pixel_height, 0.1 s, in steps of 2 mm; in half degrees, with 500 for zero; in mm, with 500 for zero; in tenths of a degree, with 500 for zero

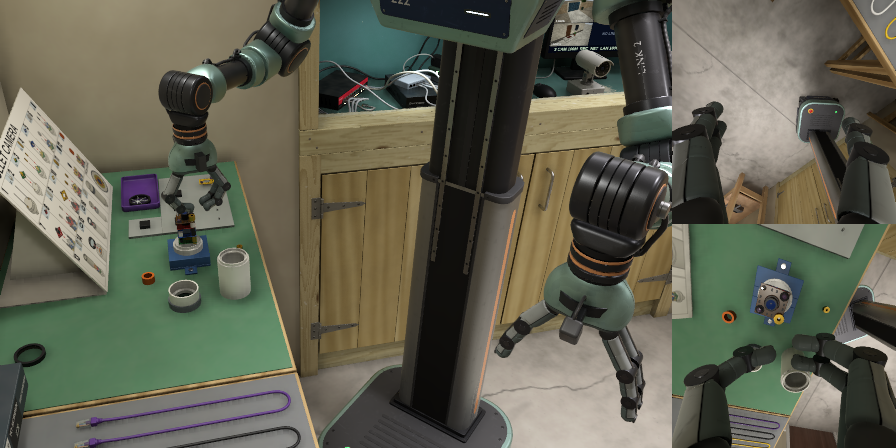R -247 654 1086, 0 100 0, 83 0 56, 15, tips 0 -17 130, 12 16 131, -12 14 130. L 276 538 548, 0 100 0, -82 0 58, 126, tips 0 75 145, 12 -74 147, -12 -74 147. Base. Camera 1627, 1 53 85, 100 -3 0

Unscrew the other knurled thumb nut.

R199209486500491501500t500500500i500500500m500500500 L565373544500500500500 B500500500
